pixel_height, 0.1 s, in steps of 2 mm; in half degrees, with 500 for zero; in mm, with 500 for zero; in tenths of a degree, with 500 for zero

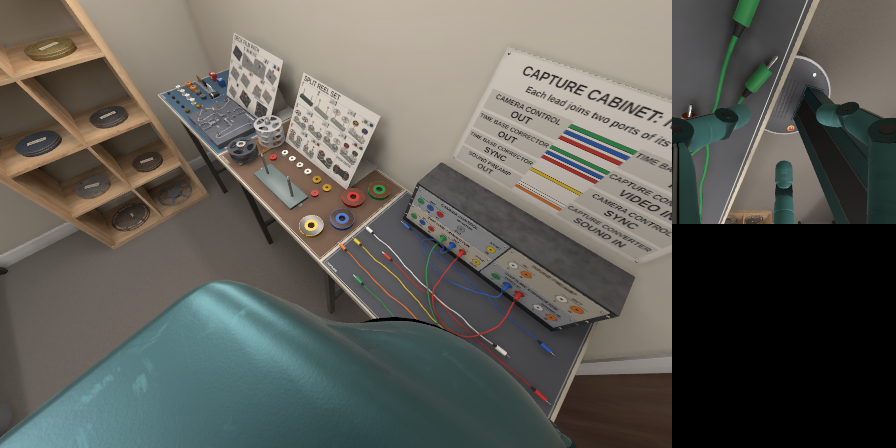R 325 712 -80, -16 98 -12, -80 -20 -57, 69, tips 0 -44 151, 37 21 151, -37 21 150. Base. Camera 1614, 0 84 55, 100 0 0

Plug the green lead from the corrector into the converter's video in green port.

R486420458506505491481t500512486i490494485m510494486 B500500500
